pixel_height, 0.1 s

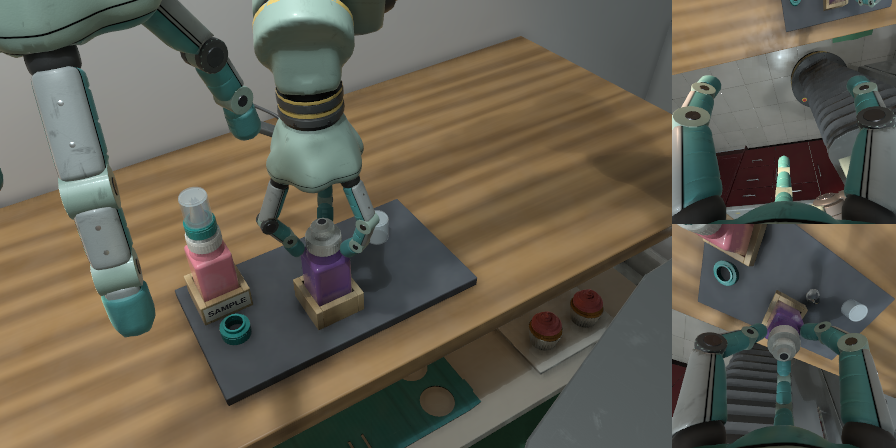R -37 436 468, 0 100 0, 89 0 45, 45, tips 0 -30 146, 26 15 147, -27 15 146. L -120 185 239, 0 100 0, 67 0 74, 142, tips 0 82 147, 71 -41 147, -71 -41 147. Base. Camera 562, -4 67 74, 100 5 0

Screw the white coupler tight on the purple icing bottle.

R322233126500418500501t500500500i500500500m500500500 L119187377500500500500 B500500500
